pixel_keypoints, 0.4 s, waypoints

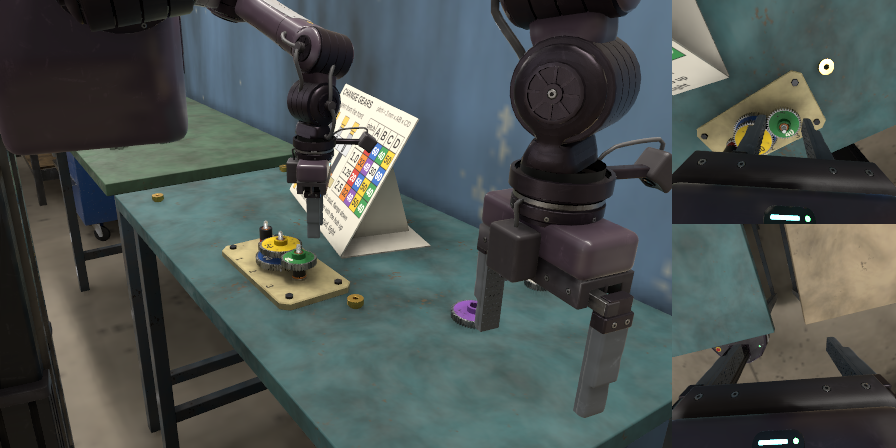R 157 102 475, -1 93 38, 39 35 -85, 110. L -35 1 1022, 0 93 38, -6 38 -92, 47. Base. Camera 1362, 0 -93 -38

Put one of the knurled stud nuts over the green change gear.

R716479498 L517441441512559443521533445 B500500500
